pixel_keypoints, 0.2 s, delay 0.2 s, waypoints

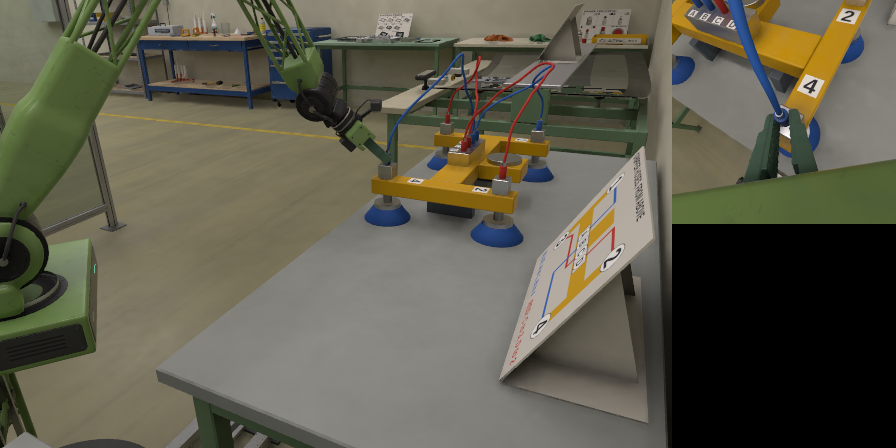R 131 -157 1288, 72 57 40, 19 39 -90, 14. Base. Camera 533, -4 -91 -40

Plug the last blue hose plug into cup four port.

R517358499548400504554408494 B500500500
